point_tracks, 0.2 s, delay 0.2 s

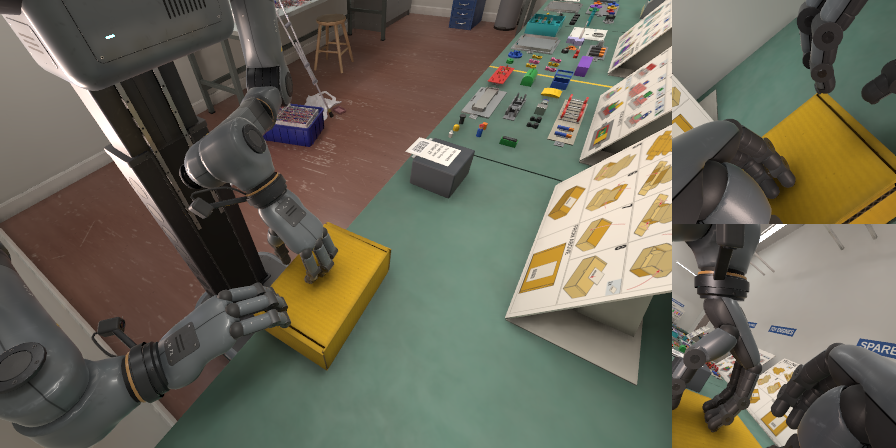R -100 127 451, 63 10 77, 59 -71 -39, 25, tips 17 26 124, 25 67 124, 6 68 125, -14 68 121. L -64 73 553, -1 64 76, -84 -42 34, 40, tips 17 -18 124, 26 -74 125, 6 -75 124, -15 -74 121. Base. Camera 1347, -6 -68 -73
0: (180.5, 323.9, 0.359)
1: (257.0, 321.0, 0.460)
2: (273.0, 301.9, 0.442)
3: (0.017, 0.026, 0.124)
4: (0.025, 0.067, 0.124)
5: (0.006, 0.068, 0.125)
6: (-0.014, 0.068, 0.121)
10: (291.8, 220.0, 0.461)
11: (284.7, 256.9, 0.563)
12: (312.2, 272.7, 0.543)
13: (0.017, -0.018, 0.124)
14: (0.026, -0.074, 0.125)
15: (0.006, -0.075, 0.124)
16: (-0.015, -0.074, 0.121)
base: (0.000, 0.000, 0.000)

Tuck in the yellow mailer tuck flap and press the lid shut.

0: (180.4, 324.1, 0.359)
1: (256.9, 321.0, 0.460)
2: (272.9, 302.0, 0.442)
4: (0.025, 0.068, 0.124)
6: (-0.015, 0.068, 0.121)
10: (300.4, 212.2, 0.452)
11: (285.0, 246.8, 0.556)
12: (317.4, 266.7, 0.536)
13: (0.017, -0.014, 0.124)
14: (0.027, -0.082, 0.124)
15: (0.006, -0.079, 0.124)
16: (-0.016, -0.080, 0.121)
